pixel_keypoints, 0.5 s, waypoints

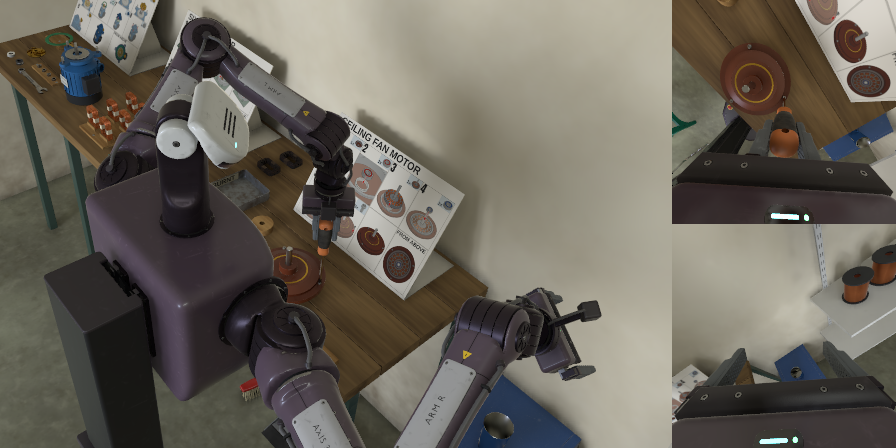R 374 177 1108, 63 16 76, 29 86 -41, 110. L -24 22 1553, -9 75 65, 100 6 7, 31. Base. Camera 1266, 9 -74 -67

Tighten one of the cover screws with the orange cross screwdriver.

R701659500714608500749721500 L492452502492522492483505511 B500500500
